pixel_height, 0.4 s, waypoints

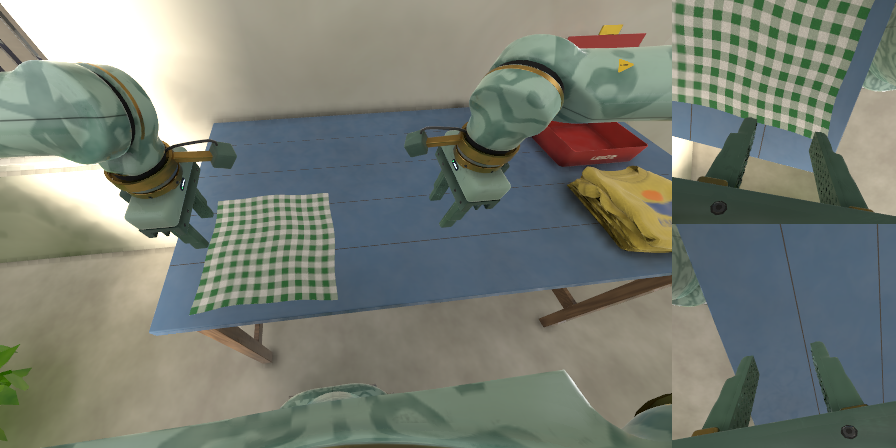R 186 330 272, -1 100 9, -11 -9 99, 46. L -219 328 229, -1 99 10, 11 10 -99, 47. Base. Head -7 54. Camera 509, 0 81 58, 100 0 0

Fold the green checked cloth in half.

R442207179500500500500 L202226181500500500500 B501568500 E500499
